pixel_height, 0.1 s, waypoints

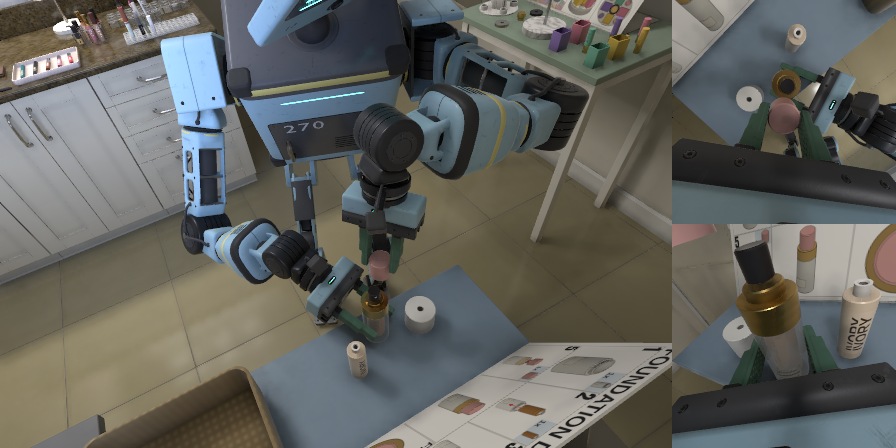R 5 662 366, 78 29 -56, -58 0 -81, 46. L 13 528 400, -9 98 -20, -91 0 42, 35. Base. Camera 708, -8 74 67, 99 11 0

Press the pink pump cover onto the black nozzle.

R378320045500499500490 L379259180500502500465 B500500500
